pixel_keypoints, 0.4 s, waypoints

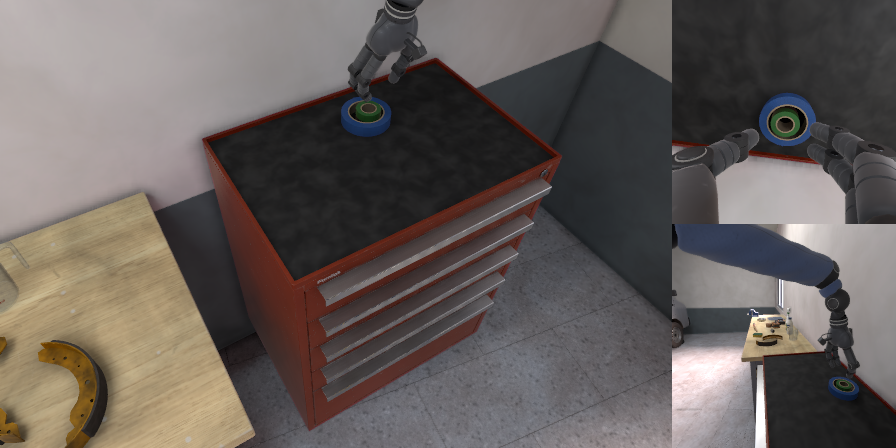R 95 -313 1082, -13 48 87, -81 45 -37, 65, tips 0 -44 177, 15 43 178, -15 43 178. Camera 757, 1 -64 -77

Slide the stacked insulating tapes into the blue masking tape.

R571208444573269451540290447t500500500i500500500m500501500
